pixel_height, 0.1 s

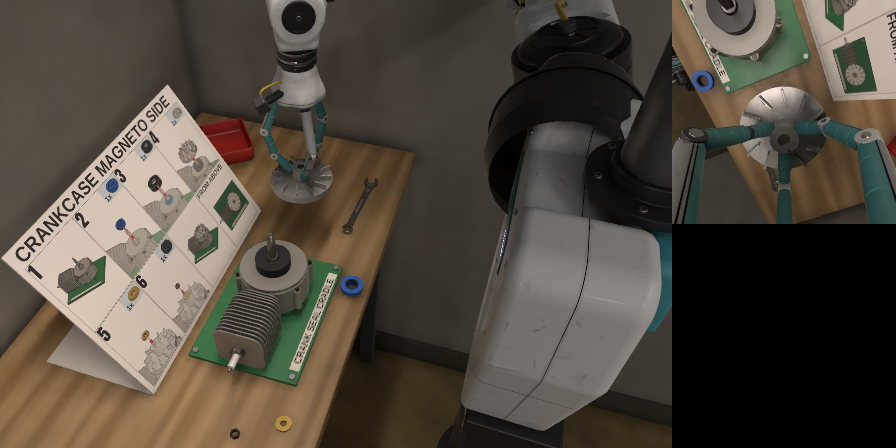R -59 655 785, -1 100 -1, -36 0 93, 25, tips 0 -18 199, 16 9 199, -17 11 199. Base. Camera 815, 0 71 70, 100 0 0

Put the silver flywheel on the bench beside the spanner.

R302193098501500500485t500523492i471484487m530481486 B500500500
